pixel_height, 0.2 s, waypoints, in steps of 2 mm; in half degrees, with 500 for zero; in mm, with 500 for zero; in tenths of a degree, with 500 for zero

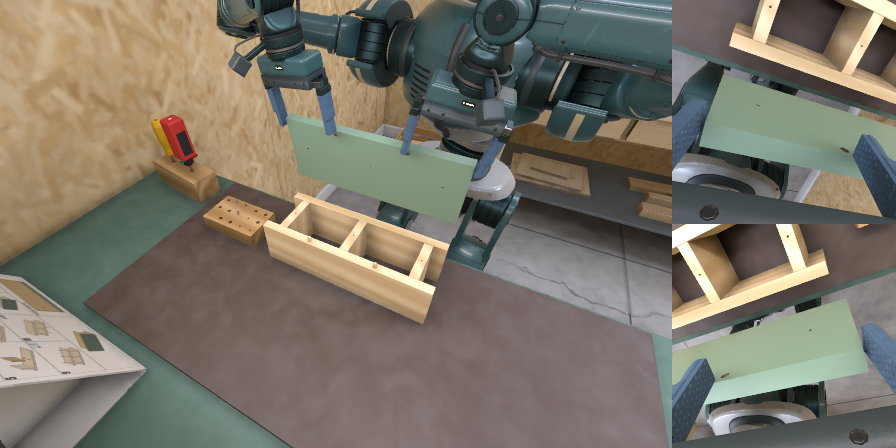R -63 284 569, 17 98 -2, -78 15 61, 110. L 165 287 446, -12 98 13, -93 -16 34, 110. Base. Camera 1429, -1 70 72, 100 2 0

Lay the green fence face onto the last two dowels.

R309121573498501496500 L436154573503498505500 B499502500
